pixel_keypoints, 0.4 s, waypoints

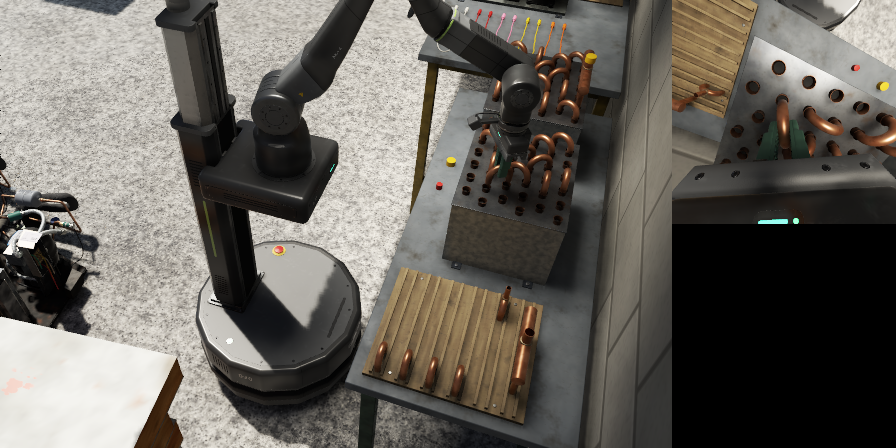R 385 -128 1485, 0 68 73, -17 -72 67, 14. Base. Camera 1254, 0 -68 -73

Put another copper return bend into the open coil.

R673356499664421502661413496 B500500500
